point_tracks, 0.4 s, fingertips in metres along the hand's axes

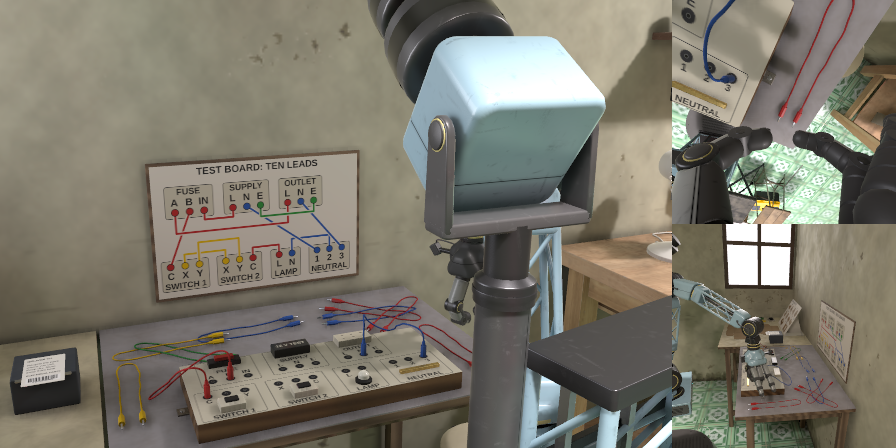R 291 198 1413, 5 95 31, 69 -26 67, 24, tips 0 -26 158, 30 124 157, 0 21 160, -30 124 157. Camera 1519, 0 -96 -27
0: (472.0, 263.4, 1.376)
1: (465.3, 319.2, 1.398)
2: (476.7, 312.0, 1.428)
3 thumb: (0.000, -0.026, 0.158)
4 index: (0.030, 0.124, 0.157)
5 middle: (0.000, 0.021, 0.160)
6 ring: (-0.030, 0.124, 0.157)

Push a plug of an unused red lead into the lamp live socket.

0: (474.0, 292.5, 1.396)
1: (468.1, 346.3, 1.421)
2: (477.7, 339.1, 1.449)
3 thumb: (0.000, -0.023, 0.158)
6 ring: (-0.030, 0.124, 0.156)
